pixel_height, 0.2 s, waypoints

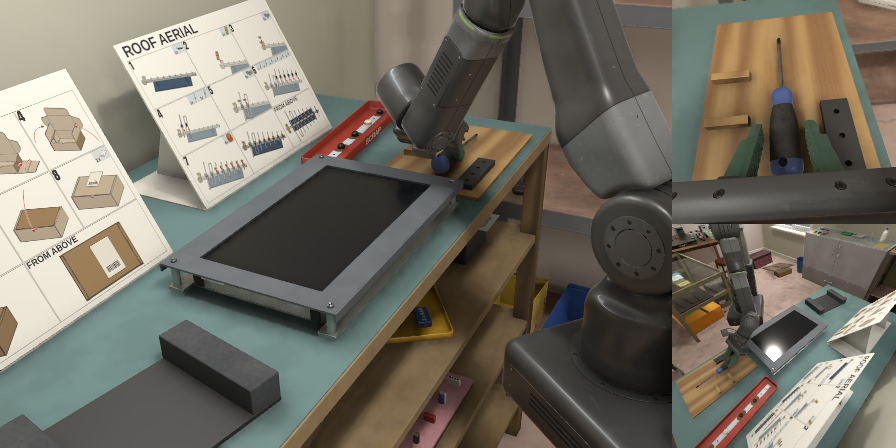R 173 511 1227, 36 68 64, 87 0 -50, 41. Base. Camera 549, -2 47 88, 100 4 0

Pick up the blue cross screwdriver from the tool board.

R444158025500500500500 B500500500
